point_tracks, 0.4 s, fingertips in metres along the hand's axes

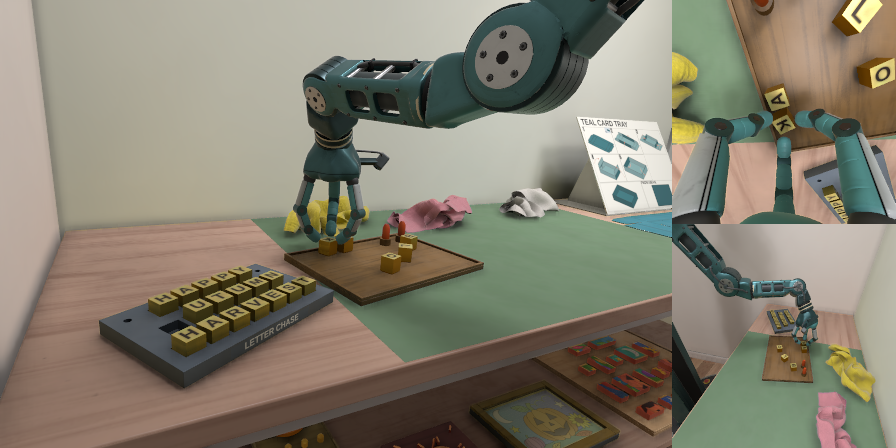R -11 14 715, -6 96 26, -10 26 -96, 32, tips 0 -24 153, 21 12 152, -21 12 152. Camera 248, 6 -96 -26
0: (332.1, 160.2, 0.683)
1: (329.9, 227.1, 0.740)
2: (326.5, 235.7, 0.690)
3 thumb: (0.000, -0.024, 0.153)
4 index: (0.021, 0.012, 0.152)
5 middle: (-0.021, 0.012, 0.152)

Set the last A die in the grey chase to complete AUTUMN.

0: (331.7, 166.3, 0.685)
1: (329.4, 232.5, 0.742)
2: (326.0, 241.4, 0.692)
